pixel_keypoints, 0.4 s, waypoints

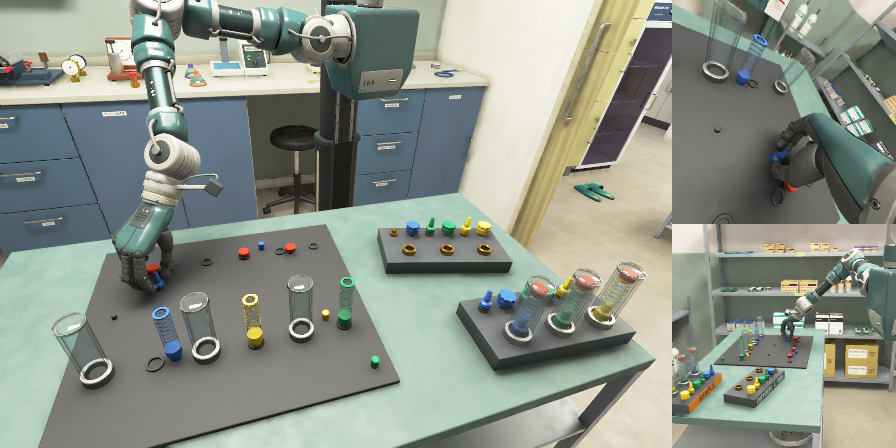R -331 99 656, -6 84 53, -38 47 -79, 22, tips 15 29 125, 24 67 125, 7 66 125, -10 40 66, -22 39 60. Base. Camera 501, 4 -82 -57

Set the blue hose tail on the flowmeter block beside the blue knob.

R307502508328576498316590516t500508500i500493500m500492500r500500500l500500500 B500500500
